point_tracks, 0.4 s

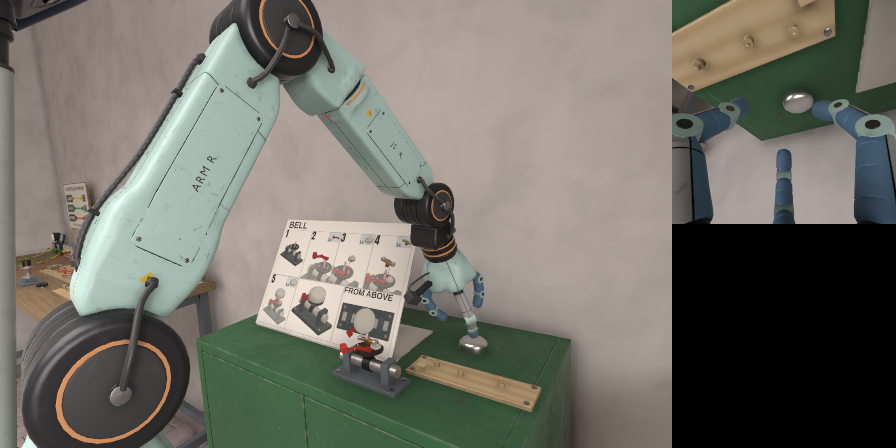R 244 174 734, 39 83 40, -6 -41 91, 69, tips 0 -47 147, 35 20 146, -35 20 146. Base. Camera 387, -7 -99 -13
0: (444.6, 264.8, 0.686)
1: (471.0, 329.0, 0.693)
2: (453.9, 299.8, 0.774)
3: (0.000, -0.047, 0.147)
4: (0.035, 0.020, 0.146)
5: (-0.035, 0.020, 0.146)
base: (0.000, 0.000, 0.000)

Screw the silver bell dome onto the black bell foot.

0: (463.2, 260.2, 0.761)
1: (485.5, 322.2, 0.750)
2: (454.5, 306.9, 0.829)
3: (0.000, -0.042, 0.147)
4: (0.036, 0.021, 0.146)
5: (-0.036, 0.021, 0.146)
